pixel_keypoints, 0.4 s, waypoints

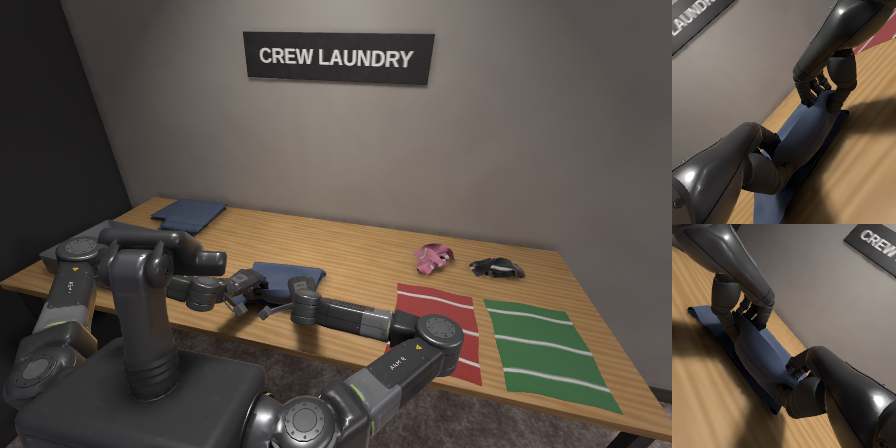R -118 234 951, -3 58 81, -25 -79 56, 1, tips 19 48 120, 22 64 126, 5 62 125, -13 57 122, -27 58 109. L -242 222 968, 13 60 79, -53 72 -46, 1, tips 17 -46 121, 22 -64 126, 4 -60 125, -13 -56 122, -27 -57 109. Base. Camera 733, 2 -87 -50

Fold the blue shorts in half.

R458588499462615503462609497t501521488i498479492m500491496r500500499l500500500 L409578499422606502424602497t501477487i498522492m500509496r500500500l500500500 B500500500
